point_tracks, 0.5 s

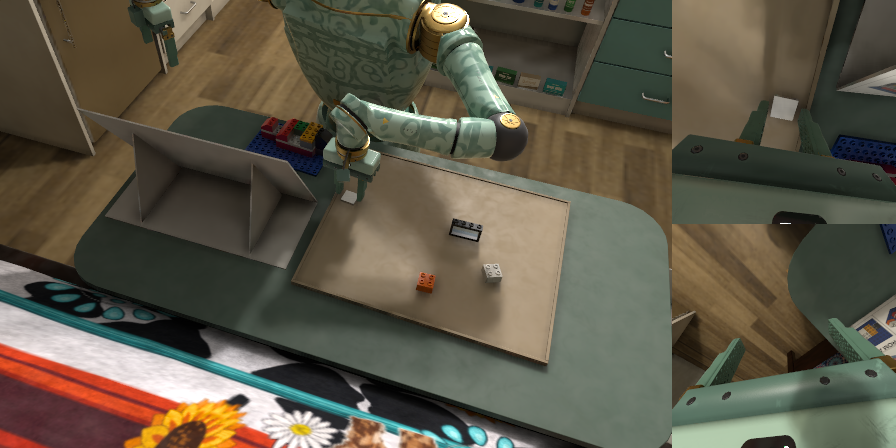R -408 -406 1336, -2 64 77, 64 60 -48, 110. L 31 -72 1265, -1 63 77, -90 -34 27, 40. Base. Camera 957, 2 -64 -77
0: (147.4, -0.7, 1.244)
1: (145.6, 35.5, 1.368)
2: (173.4, 60.8, 1.305)
10: (351.0, 150.3, 1.172)
11: (337.0, 185.8, 1.273)
12: (361.6, 194.7, 1.257)
base: (0.000, 0.000, 0.000)

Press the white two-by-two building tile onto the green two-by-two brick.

0: (147.3, -0.7, 1.244)
1: (145.6, 35.6, 1.368)
2: (173.3, 60.8, 1.305)
10: (351.7, 153.5, 1.178)
11: (337.7, 188.6, 1.279)
12: (362.2, 197.6, 1.263)
